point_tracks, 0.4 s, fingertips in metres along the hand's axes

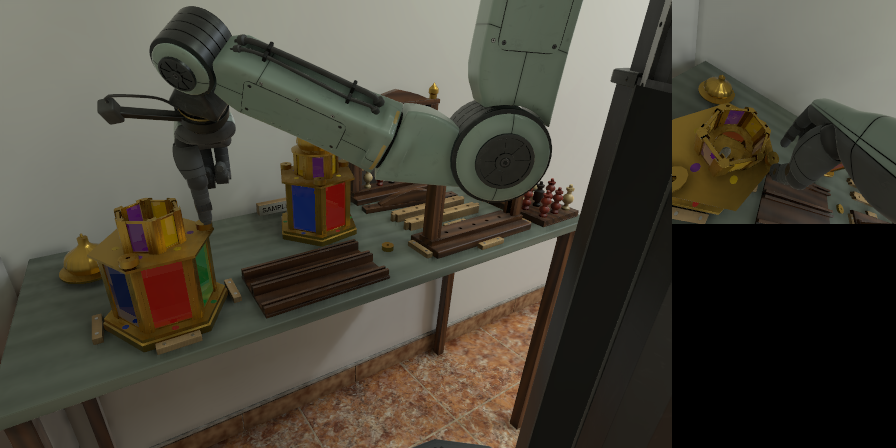R -207 -29 640, 1 89 45, -32 -42 85, 20, tips 19 29 149, 20 83 150, 8 54 87, -13 48 80. Base. Camera 423, -1 -90 -43
0: (189.9, 128.5, 0.586)
1: (203.5, 209.7, 0.623)
2: (202.4, 199.9, 0.657)
3 thumb: (0.019, 0.029, 0.149)
4 index: (0.020, 0.083, 0.150)
5 middle: (0.008, 0.054, 0.087)
6 ring: (-0.013, 0.048, 0.080)
base: (0.000, 0.000, 0.000)

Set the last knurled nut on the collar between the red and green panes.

0: (221.4, 80.3, 0.609)
1: (232.8, 161.4, 0.646)
2: (230.3, 154.2, 0.681)
3 thumb: (0.020, 0.029, 0.149)
4 index: (0.020, 0.084, 0.150)
5 middle: (0.008, 0.053, 0.089)
6 ring: (-0.013, 0.048, 0.079)
